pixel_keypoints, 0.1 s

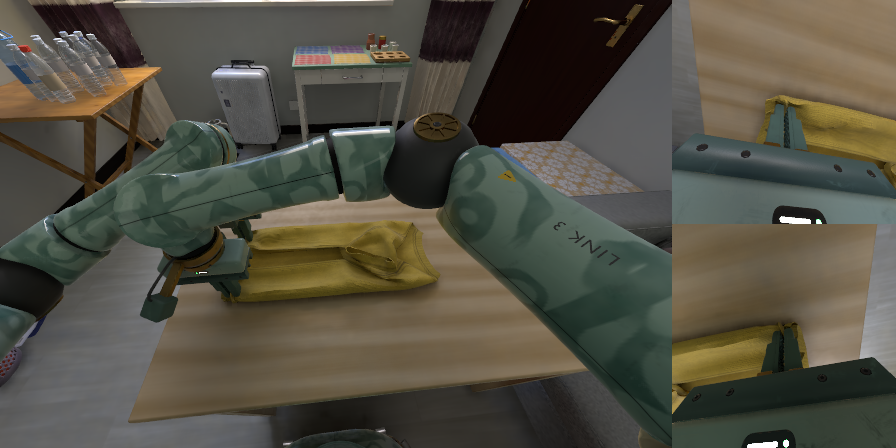R -191 120 410, 0 66 75, -100 7 -6, 4. L -199 25 494, 0 65 76, 99 -8 6, 4. Base. Head -6 49. Camera 410, 0 -66 -75

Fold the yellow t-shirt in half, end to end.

R367528453406587463389589462 L391441464419505471405507470 B500500500
